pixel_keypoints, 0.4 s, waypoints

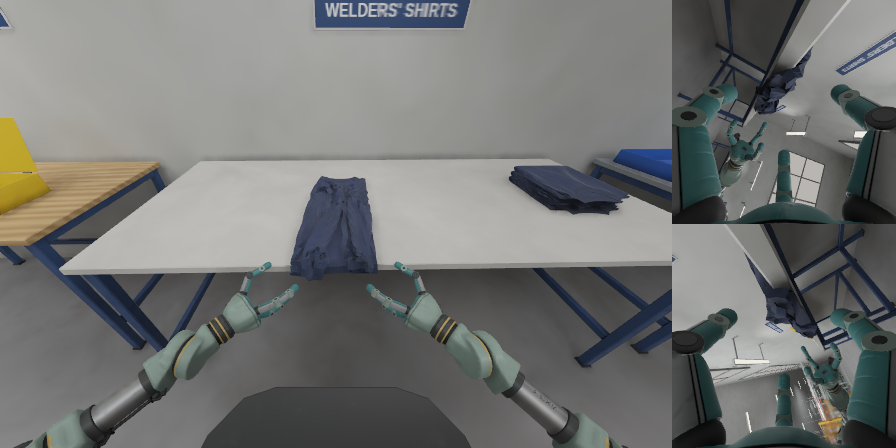R 131 165 603, -67 -43 61, -64 75 -18, 114, tips 0 -65 147, 56 32 147, -56 33 146. L -147 165 604, 67 -43 60, -64 -74 18, 115, tips 0 65 146, 57 -32 147, -57 -33 146. Base. Head 0 36. Camera 497, 0 -81 -58

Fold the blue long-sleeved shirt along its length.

R576602561553535552523594551t500500500i500500500m500500500 L423610557443541552475598554t500500500i500500500m500500500 B500500500 E500500
